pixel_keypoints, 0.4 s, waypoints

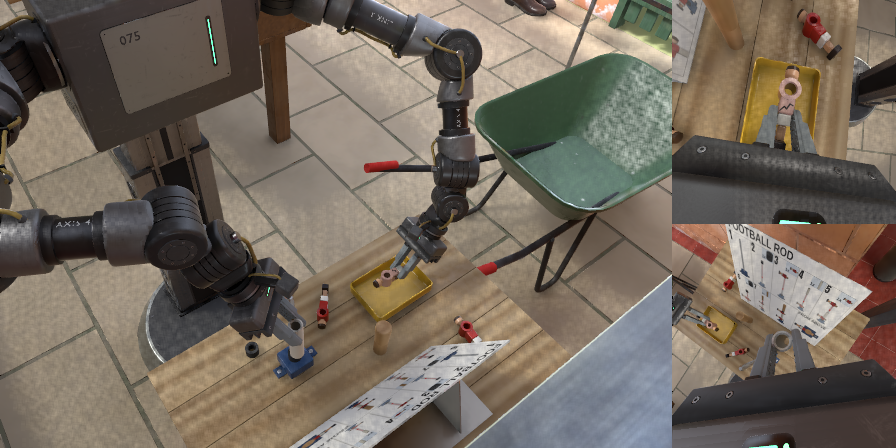R -65 168 888, 51 61 61, -15 76 -63, 22. L 150 109 1333, -49 76 43, -55 -65 52, 19. Base. Camera 1169, 2 -64 -77

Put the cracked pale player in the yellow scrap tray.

R412595500459648492457666508 L590512505560564501565572509 B500500500
